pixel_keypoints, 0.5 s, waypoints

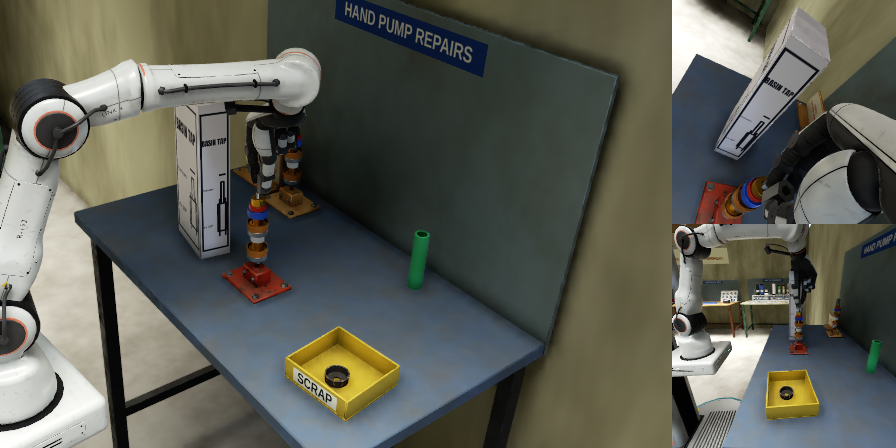R -148 -95 1543, -6 87 49, -31 -49 82, 15, tips 22 48 176, 34 82 177, 8 86 177, -14 60 80, -31 60 72. Camera 981, 7 -86 -50

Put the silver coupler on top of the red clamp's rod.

R423345516424428521420422512t502516495i499493497m500492497r500500500l501500501
